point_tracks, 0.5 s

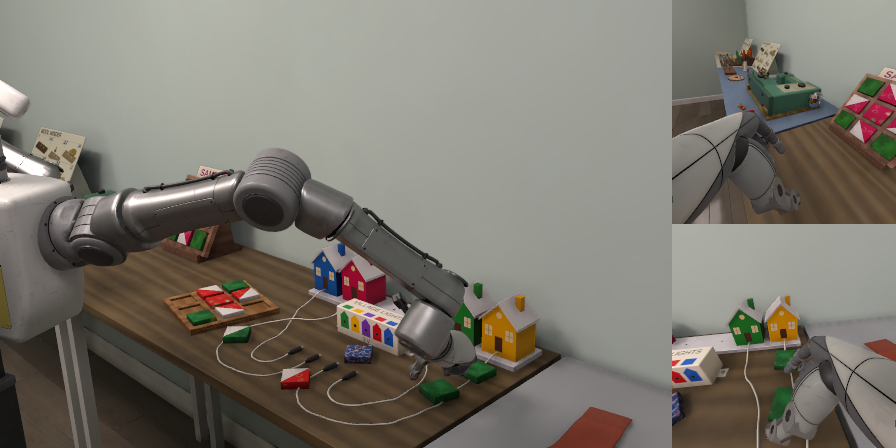R 190 273 1435, -23 61 76, 92 -11 37, 51, tips 11 5 134, 16 97 136, 7 47 80, -11 44 71. L -675 41 2047, 57 65 51, 52 20 -83, 38, tips 13 -14 134, 16 -88 135, 7 -47 80, -11 -43 71. Base. Camera 745, -5 -96 -29
0: (457.0, 335.0, 1.344)
1: (418.2, 369.8, 1.421)
2: (450.9, 362.9, 1.448)
3: (0.011, 0.005, 0.134)
4: (0.016, 0.097, 0.136)
5: (0.007, 0.047, 0.080)
6: (-0.011, 0.044, 0.071)
10: (52.4, 209.0, 1.986)
11: (88.7, 240.3, 2.023)
12: (83.6, 235.8, 2.071)
13: (0.013, -0.014, 0.134)
14: (0.016, -0.088, 0.135)
15: (0.007, -0.047, 0.080)
16: (-0.011, -0.043, 0.071)
base: (0.000, 0.000, 0.000)

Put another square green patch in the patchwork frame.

0: (461.5, 344.1, 1.342)
1: (422.5, 378.9, 1.420)
2: (455.0, 371.4, 1.447)
4: (0.017, 0.098, 0.136)
6: (-0.011, 0.044, 0.070)
10: (52.2, 209.1, 1.986)
11: (88.5, 240.4, 2.023)
12: (83.3, 235.8, 2.071)
16: (-0.011, -0.044, 0.070)
